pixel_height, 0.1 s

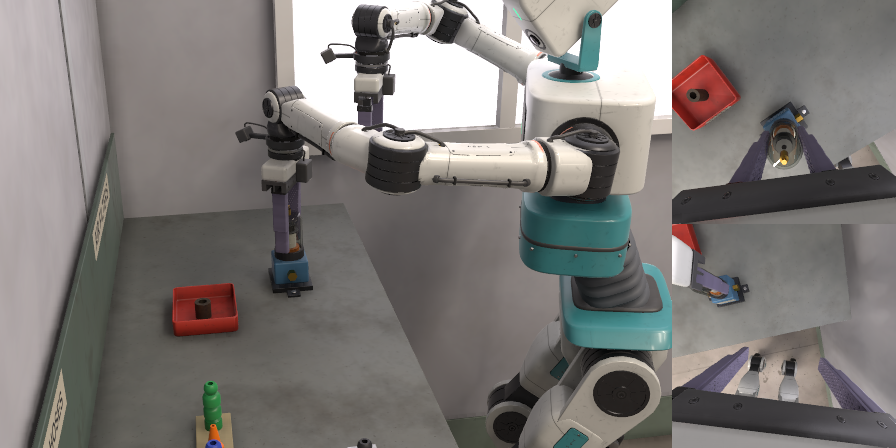R 65 549 1644, 0 100 0, 20 0 98, 128. L -95 661 1474, -1 100 0, 29 0 96, 51. Camera 748, 0 39 92, 100 1 0

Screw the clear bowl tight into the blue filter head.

R370152199 L288239086500532499489
